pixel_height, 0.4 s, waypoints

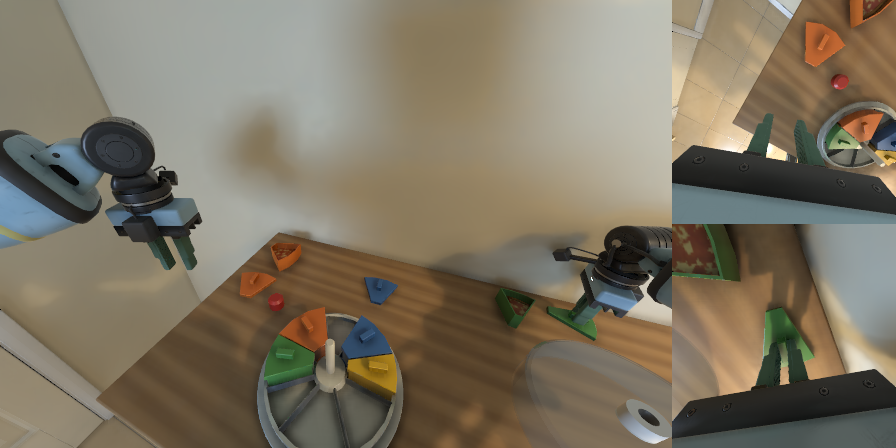R 567 457 331, 1 100 0, 58 -1 82, 11. L -291 279 317, 0 100 0, 100 0 -1, 31. Base. Camera 478, 0 53 85, 100 0 0

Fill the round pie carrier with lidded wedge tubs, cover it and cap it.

R581311034500494500489 L179261199 B500500500
